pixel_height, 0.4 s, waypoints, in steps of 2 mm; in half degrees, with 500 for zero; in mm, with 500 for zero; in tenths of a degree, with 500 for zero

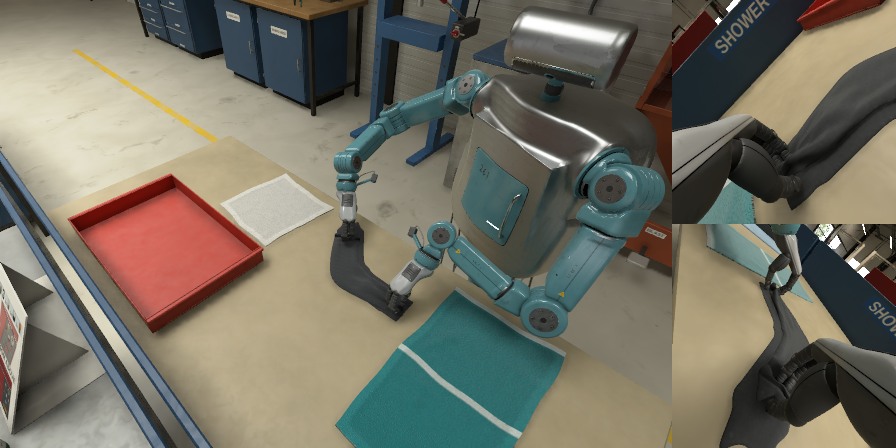R 45 838 885, -1 100 -2, -9 -2 -100, 24, tips 15 28 124, 21 67 125, 4 67 125. L 171 838 618, -2 100 -1, 75 2 66, 24, tips 15 -27 125, 21 -65 125, 4 -66 125. Base. Camera 1675, 0 67 74, 100 -1 0

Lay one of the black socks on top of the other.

R348231418500501499522t500489500i500515500m501516500 L398302418500501500523t500509500i500482500m500482500 B500501500
